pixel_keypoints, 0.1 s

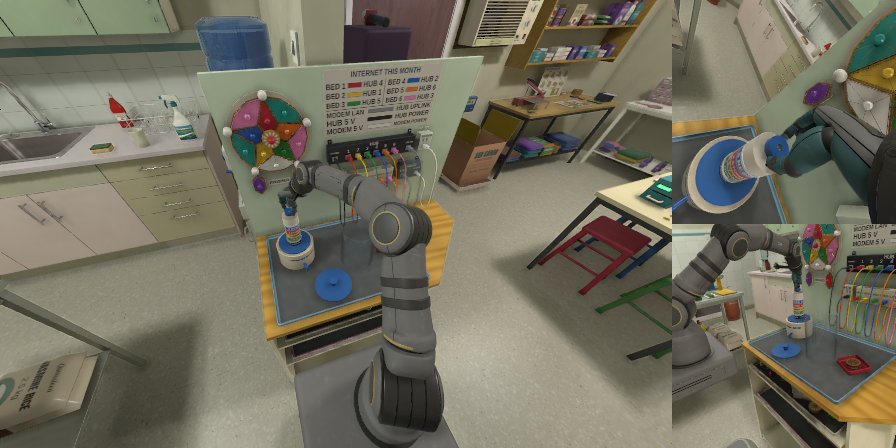R -162 -45 776, -2 71 70, -78 -45 44, 14, tips 12 21 104, 12 60 106, 6 37 57. Base. Head -18 44. Camera 765, 0 -72 -69

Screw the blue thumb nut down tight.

R448432492453478497452473495t501511498i502486497m500500498 B500500500 E501500
